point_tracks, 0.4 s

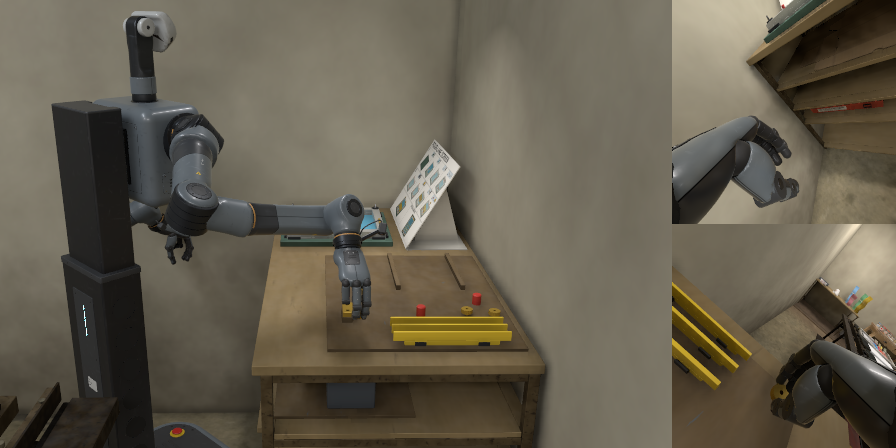R 50 189 1483, 0 95 31, 14 31 -94, 18, tips 17 29 123, 25 65 124, 6 63 125, -13 41 58. L -521 114 2229, -1 95 31, -69 22 -69, 30, tips 17 -24 124, 26 -70 125, 6 -70 125, -13 -41 66. Base. Camera 1597, 1 -95 -31
0: (358.5, 257.9, 1.446)
1: (356.3, 304.8, 1.501)
2: (359.2, 312.2, 1.465)
3: (0.017, 0.029, 0.123)
4: (0.025, 0.065, 0.124)
5: (0.006, 0.063, 0.125)
6: (-0.013, 0.041, 0.058)
10: (176.2, 223.1, 2.191)
11: (172.3, 259.2, 2.212)
12: (185.0, 255.4, 2.246)
13: (0.017, -0.024, 0.124)
14: (0.026, -0.070, 0.125)
15: (0.006, -0.070, 0.125)
16: (-0.013, -0.041, 0.066)
base: (0.000, 0.000, 0.000)

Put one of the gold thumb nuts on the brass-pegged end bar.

0: (364.1, 230.8, 1.541)
1: (360.4, 277.4, 1.587)
2: (366.1, 280.6, 1.569)
3: (0.018, 0.043, 0.120)
4: (0.024, 0.058, 0.122)
5: (0.006, 0.056, 0.122)
6: (-0.013, 0.042, 0.056)
10: (176.3, 223.0, 2.192)
11: (172.3, 259.2, 2.213)
12: (185.1, 255.3, 2.247)
15: (0.006, -0.070, 0.124)
